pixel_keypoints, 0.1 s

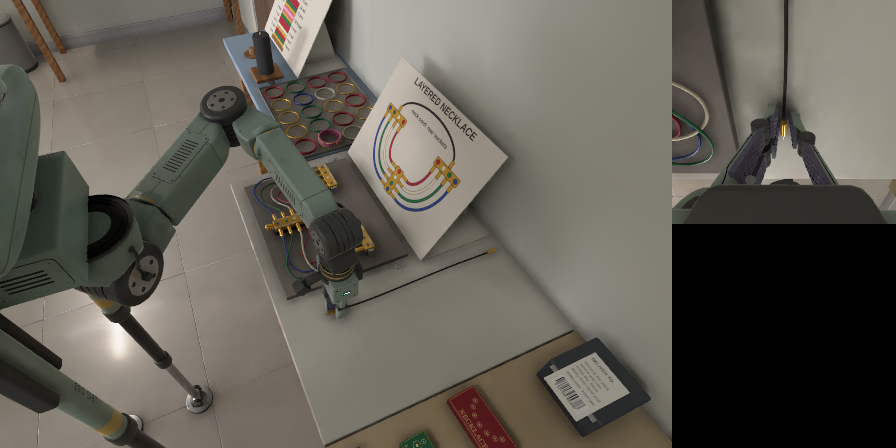R 4 175 867, 2 64 76, 38 70 -60, 14. Base. Camera 1593, -2 -64 -77

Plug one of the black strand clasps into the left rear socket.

R500575501499616496503628506 B500500500
